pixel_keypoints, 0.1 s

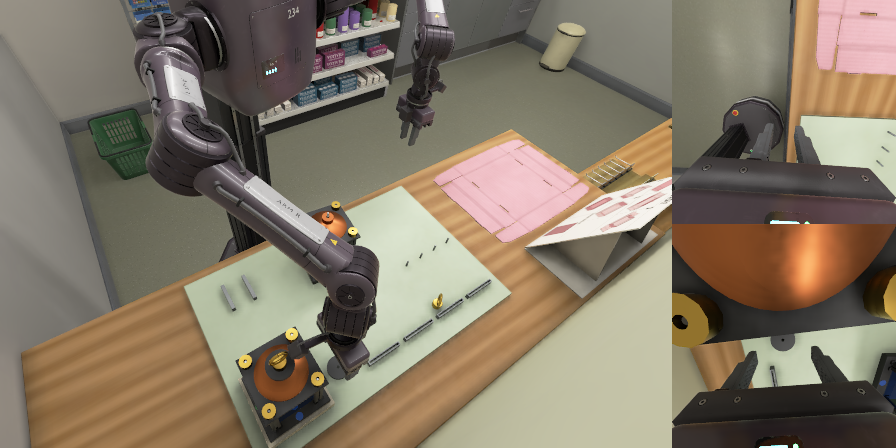R 6 269 711, -6 62 78, -52 -69 51, 76. L 221 -265 1069, -6 62 78, 51 69 -51, 29. Base. Camera 818, 6 -62 -78

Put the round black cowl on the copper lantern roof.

R507667519 L579319500575377500565364500 B500500500
